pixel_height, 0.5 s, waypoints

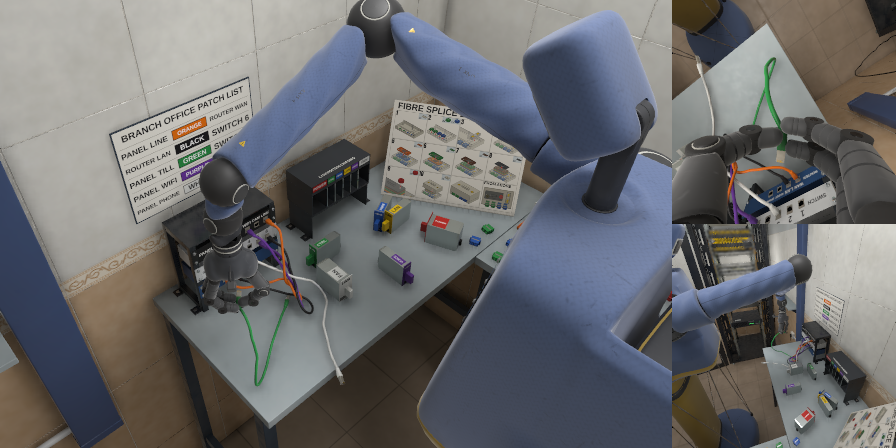R -215 1022 853, 0 100 -1, -99 0 -10, 0, tips 0 -13 159, 15 5 161, -15 13 161. Base. Camera 1205, 0 67 74, 100 -1 0

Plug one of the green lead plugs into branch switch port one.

R245279285500497500500t500510494i500493496m500491495 B500500500
